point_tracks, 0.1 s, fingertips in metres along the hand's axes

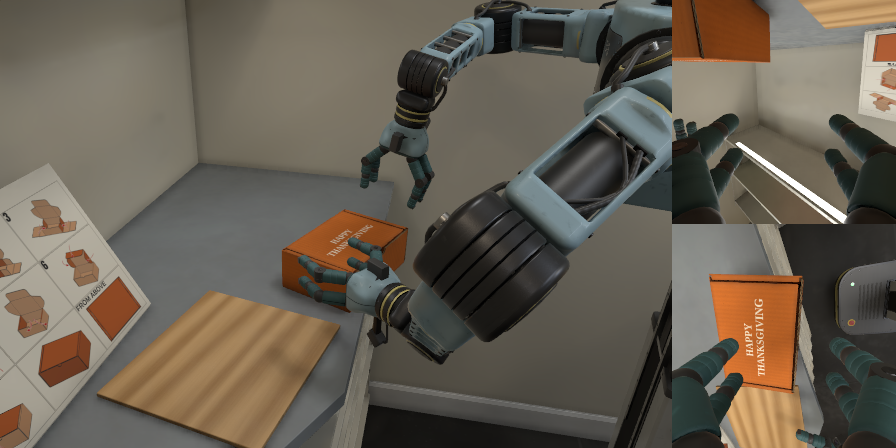R 106 -67 1045, -18 84 52, 85 40 -35, 82, tips 19 -49 131, 19 49 131, -19 50 131, -19 -49 131. L -8 61 880, -63 -35 70, -78 26 -57, 81, tips 19 48 131, 19 -49 131, -19 -49 131, -19 49 131. Base. Camera 1463, 3 -89 -45
0: (407.1, 128.4, 0.983)
1: (367.9, 177.3, 1.063)
2: (415.5, 197.6, 1.027)
3 thumb: (0.019, -0.049, 0.131)
4 index: (0.019, 0.049, 0.131)
5 middle: (-0.019, 0.050, 0.131)
6 ring: (-0.019, -0.049, 0.131)
10: (381.9, 295.1, 0.797)
11: (304.4, 271.5, 0.852)
12: (354.2, 252.2, 0.909)
13 thumb: (0.019, 0.048, 0.131)
14 index: (0.019, -0.049, 0.131)
15 middle: (-0.019, -0.049, 0.131)
16 ring: (-0.019, 0.049, 0.131)
base: (0.000, 0.000, 0.000)

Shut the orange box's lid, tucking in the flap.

0: (415.5, 140.6, 0.981)
1: (374.1, 186.8, 1.062)
2: (421.3, 209.3, 1.028)
5 middle: (-0.019, 0.049, 0.131)
10: (381.7, 295.2, 0.797)
11: (304.1, 271.7, 0.852)
12: (354.2, 252.3, 0.909)
13 thumb: (0.019, 0.049, 0.131)
